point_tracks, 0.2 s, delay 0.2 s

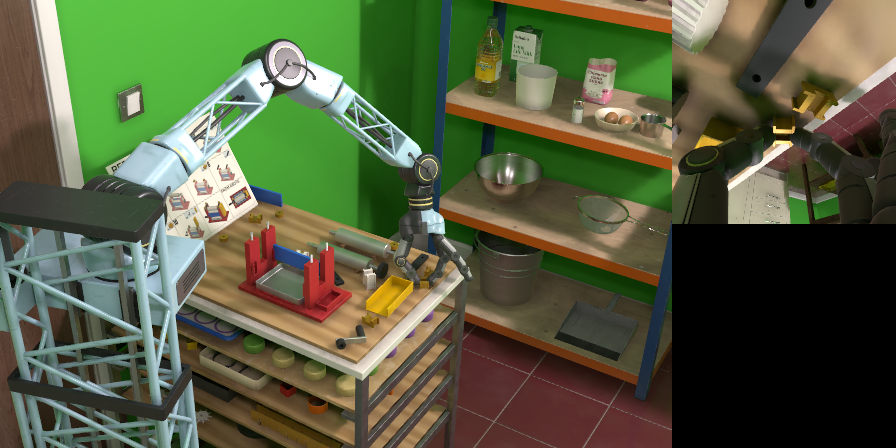R 223 133 2342, 6 98 19, 100 -7 1, 15, tips 0 -22 175, 30 108 170, 0 17 177, -30 108 169. Base. Camera 1347, 0 -86 -51
0: (420.9, 229.3, 2.319)
1: (416.0, 276.1, 2.341)
2: (429.8, 275.2, 2.342)
3: (0.000, -0.022, 0.175)
4: (0.030, 0.108, 0.170)
5: (0.000, 0.017, 0.177)
6: (-0.030, 0.108, 0.169)
base: (0.000, 0.000, 0.000)

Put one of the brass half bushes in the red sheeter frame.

0: (420.9, 225.5, 2.313)
1: (419.1, 272.3, 2.336)
2: (427.0, 271.8, 2.336)
3: (0.000, -0.016, 0.173)
4: (0.030, 0.101, 0.174)
5: (0.000, 0.008, 0.174)
6: (-0.030, 0.097, 0.175)
